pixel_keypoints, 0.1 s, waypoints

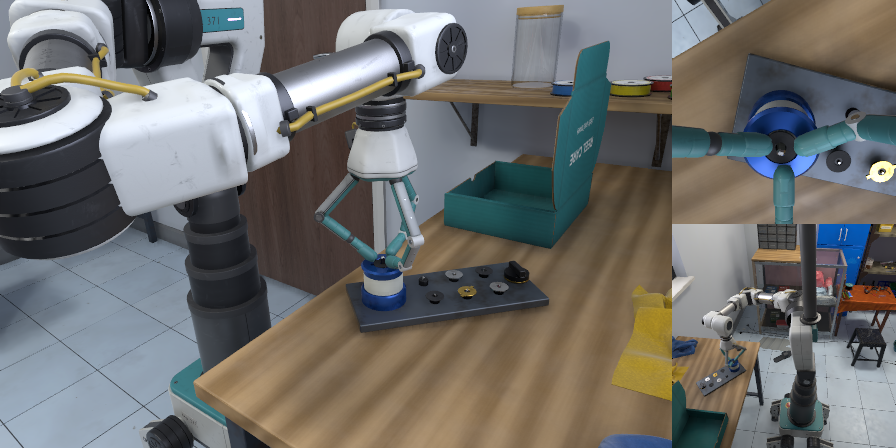R 67 68 658, 6 91 40, 99 -1 -13, 18, tips 0 -16 167, 13 7 167, -13 7 167. Camera 379, -6 -92 -39

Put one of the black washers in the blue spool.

R554437494539562496572563491t500495500i505503500m495503500
